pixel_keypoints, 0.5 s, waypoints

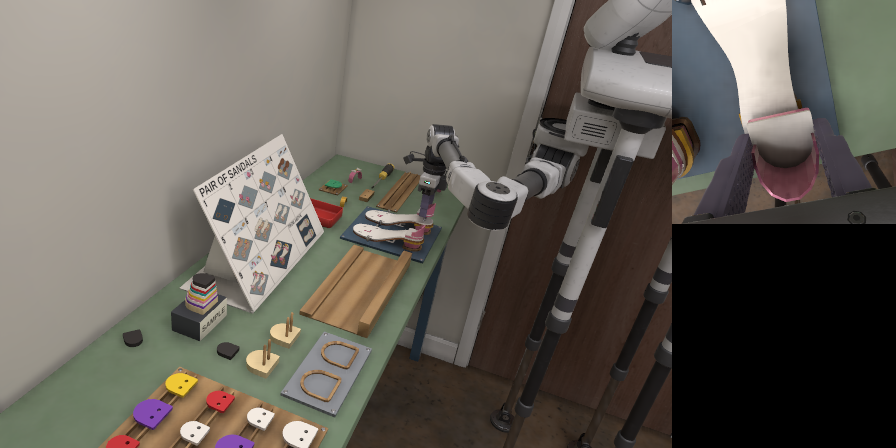R 263 -43 1601, -11 88 47, 41 -39 83, 45. Base. Camera 761, 11 -88 -47

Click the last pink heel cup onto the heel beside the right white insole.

R596422499585483502590473497 B500500500
